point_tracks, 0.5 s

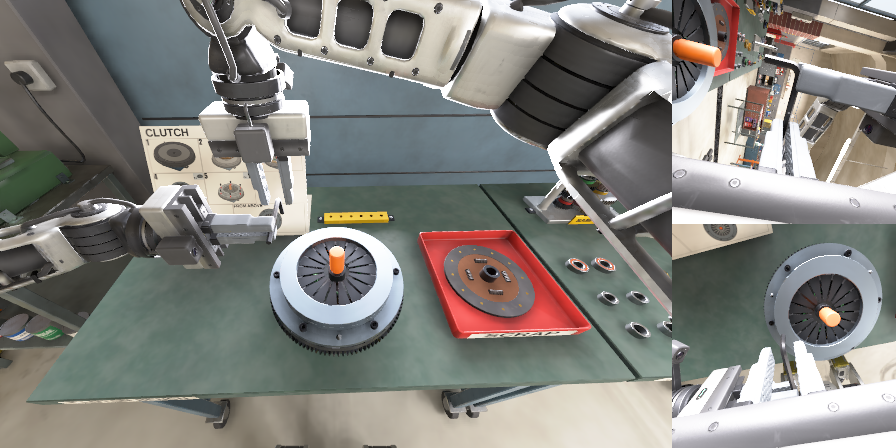R -88 -43 331, 0 71 71, 100 -3 3, 24. L -93 6 296, 100 -2 2, 0 -71 -70, 6. Base. Head 0 45. Camera 495, 0 -71 -71
0: (255.0, 106.5, 0.246)
1: (260.5, 194.3, 0.330)
2: (290.6, 193.5, 0.331)
10: (172.6, 229.7, 0.294)
11: (262.4, 220.6, 0.287)
12: (266.8, 234.2, 0.305)
base: (0.000, 0.000, 0.000)
head: (0.001, 0.786)

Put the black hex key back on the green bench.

0: (325.6, 80.7, 0.233)
1: (312.4, 179.3, 0.316)
2: (343.5, 177.7, 0.319)
10: (172.4, 229.8, 0.293)
11: (262.7, 222.3, 0.289)
12: (266.1, 232.9, 0.303)
base: (0.000, 0.000, 0.001)
